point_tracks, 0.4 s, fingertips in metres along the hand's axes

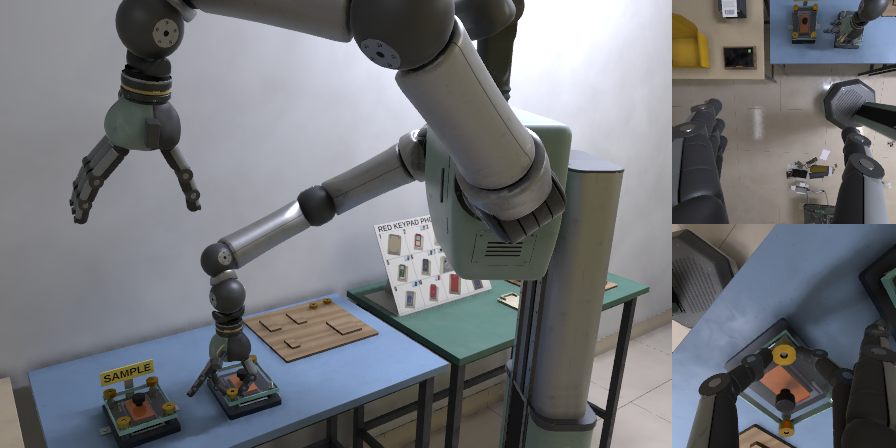R -236 377 1308, -1 96 29, -100 -3 7, 22, tips 0 -21 144, 23 90 140, 0 19 146, -23 87 141. L -267 -29 775, -21 87 44, 86 -5 51, 126, tips 0 76 145, 23 -74 147, 0 -74 147, -23 -74 147. Base. Camera 1588, 1 -96 -29
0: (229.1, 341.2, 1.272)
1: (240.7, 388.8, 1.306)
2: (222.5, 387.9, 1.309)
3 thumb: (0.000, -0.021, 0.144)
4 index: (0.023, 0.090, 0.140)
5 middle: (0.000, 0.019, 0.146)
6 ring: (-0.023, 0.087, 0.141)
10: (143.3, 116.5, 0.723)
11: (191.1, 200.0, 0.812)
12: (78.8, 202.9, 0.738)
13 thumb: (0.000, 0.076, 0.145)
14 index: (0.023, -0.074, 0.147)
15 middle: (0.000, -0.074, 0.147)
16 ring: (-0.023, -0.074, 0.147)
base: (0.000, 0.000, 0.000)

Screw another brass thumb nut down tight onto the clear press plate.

0: (229.2, 341.0, 1.273)
1: (241.1, 389.9, 1.302)
2: (222.4, 386.6, 1.314)
3 thumb: (0.000, -0.024, 0.144)
4 index: (0.023, 0.089, 0.140)
5 middle: (0.000, 0.022, 0.147)
6 ring: (-0.023, 0.086, 0.141)
10: (143.5, 116.4, 0.723)
11: (191.2, 199.9, 0.812)
12: (79.0, 202.8, 0.738)
